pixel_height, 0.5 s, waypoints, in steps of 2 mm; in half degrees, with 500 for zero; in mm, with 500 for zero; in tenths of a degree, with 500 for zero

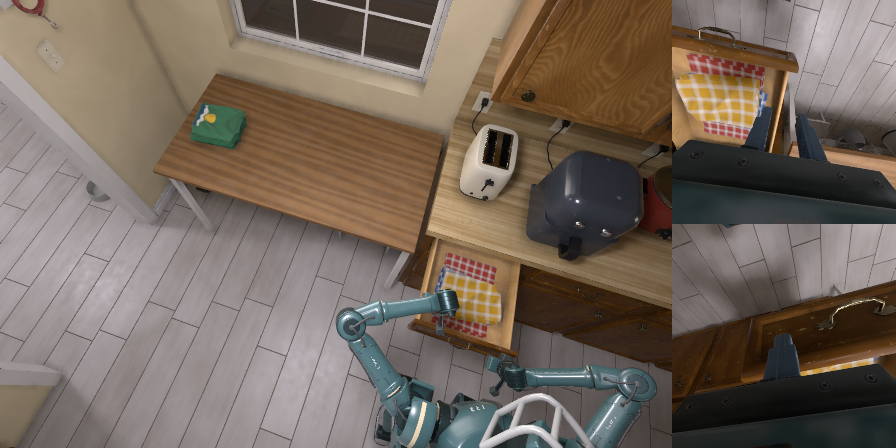R 624 1439 106, 11 94 31, -94 -1 35, 0. L 367 1284 273, 4 99 13, -94 0 34, 33. Base. Camera 2278, 2 91 42, 100 -2 0

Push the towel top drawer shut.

R491359412502500500500 L431306497 B500500500
